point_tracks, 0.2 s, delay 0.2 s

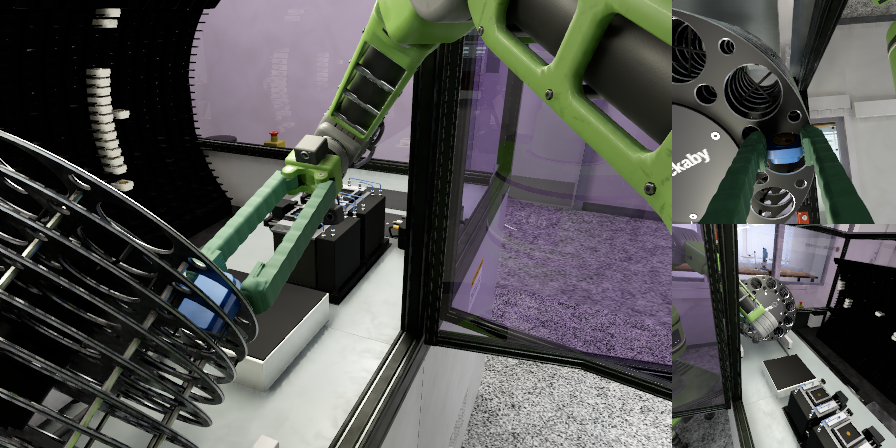R -109 60 510, -40 62 -67, 91 20 -35, 44. Camera 547, -1 -92 -40
0: (284.2, 210.4, 0.591)
1: (204.9, 273.2, 0.521)
2: (256.7, 288.3, 0.499)

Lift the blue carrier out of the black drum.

0: (284.3, 183.7, 0.579)
1: (217.3, 256.9, 0.515)
2: (249.6, 265.5, 0.501)
